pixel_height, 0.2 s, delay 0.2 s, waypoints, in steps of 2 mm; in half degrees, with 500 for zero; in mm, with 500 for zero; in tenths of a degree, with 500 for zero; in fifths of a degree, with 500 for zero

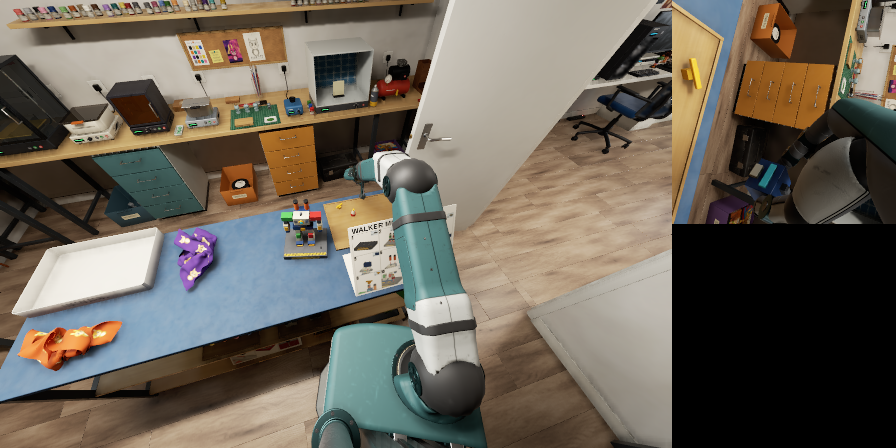R 106 697 764, 49 73 48, -81 17 56, 14, tips 15 25 125, 15 65 125, 7 44 67. Base. Head 7 53. Camera 1686, 0 80 60, 100 0 0

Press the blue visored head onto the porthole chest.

R352175516500495500486t500505499i501494498m500500500 B500500500 E505499
